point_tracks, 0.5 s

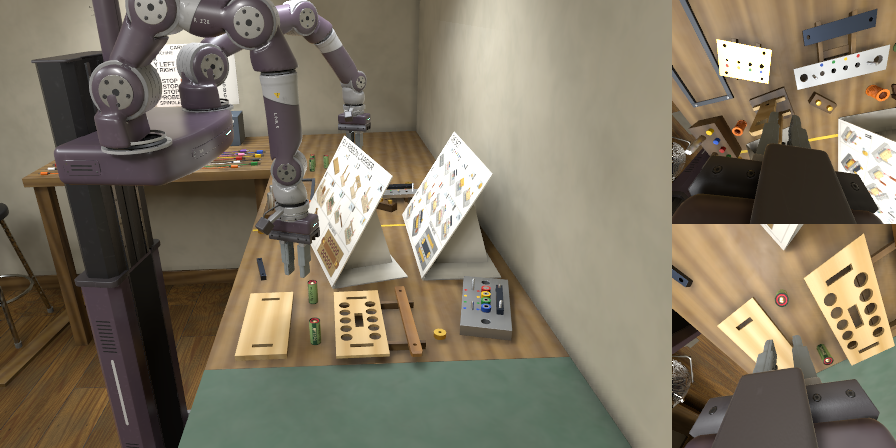R -83 95 1120, 4 92 39, 92 12 -38, 25. L 62 -236 1719, 3 92 38, 92 12 -38, 18. Base. Camera 1488, -3 -92 -39
0: (292.1, 215.4, 1.073)
1: (286.7, 266.1, 1.128)
2: (305.7, 269.4, 1.111)
10: (353.3, 113.6, 1.673)
11: (359.4, 150.9, 1.712)
12: (348.7, 150.1, 1.726)
base: (0.000, 0.000, 0.000)

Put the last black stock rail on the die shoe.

0: (291.7, 215.3, 1.073)
1: (286.4, 266.1, 1.128)
2: (305.4, 269.3, 1.111)
10: (353.0, 113.5, 1.673)
11: (359.2, 150.9, 1.711)
12: (348.5, 150.0, 1.726)
base: (-0.065, 0.072, -0.047)
